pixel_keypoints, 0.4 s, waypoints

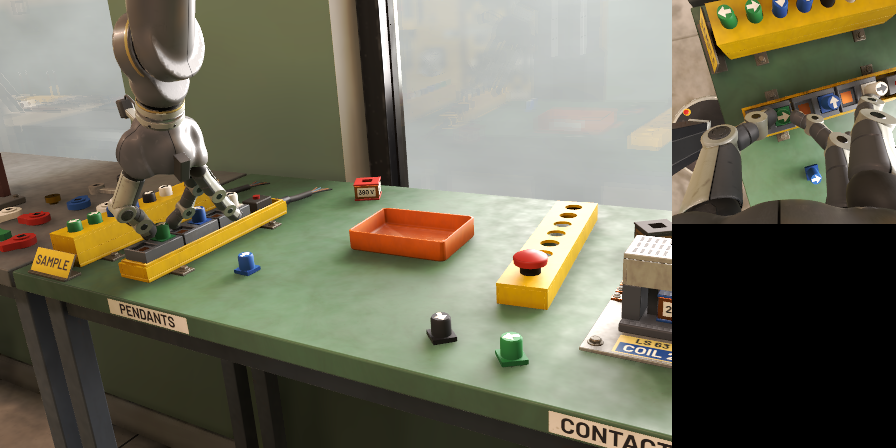R -247 -5 1012, -15 73 66, 78 -32 54, 16, tips 0 -21 175, 30 104 173, 0 18 177, -30 102 174. Base. Camera 371, -10 -94 -32

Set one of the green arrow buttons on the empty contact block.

R325393500311501498340486503t500494500i500504497m500507500r500504498 B500500500
